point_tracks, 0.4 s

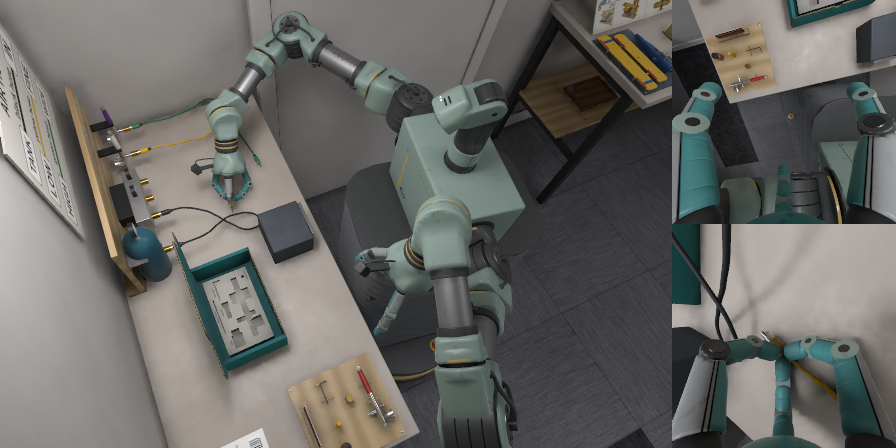R -286 -64 1330, -1 87 49, -10 -48 87, 7, tips 0 -13 131, 9 4 133, -10 4 133. L 101 123 888, -22 50 84, -65 -71 25, 142, tips 0 82 147, 71 -41 147, -71 -41 147. Base. Camera 1166, 6 -47 -88
0: (227.3, 159.3, 1.272)
1: (231.2, 202.1, 1.319)
2: (232.0, 197.8, 1.342)
3: (0.000, -0.013, 0.131)
4: (0.009, 0.004, 0.133)
5: (-0.010, 0.004, 0.133)
10: (413.0, 261.5, 0.787)
11: (360.6, 257.6, 0.908)
12: (420.6, 323.2, 0.867)
13: (0.000, 0.082, 0.147)
14: (0.071, -0.041, 0.147)
15: (-0.071, -0.041, 0.147)
base: (0.000, 0.000, 0.000)

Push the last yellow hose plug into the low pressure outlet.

0: (224.2, 151.5, 1.247)
1: (228.5, 194.9, 1.296)
2: (229.2, 191.7, 1.314)
3: (0.000, -0.011, 0.130)
4: (0.001, 0.001, 0.128)
5: (-0.002, 0.002, 0.128)
10: (412.8, 261.5, 0.787)
11: (360.4, 257.7, 0.908)
12: (420.4, 323.3, 0.867)
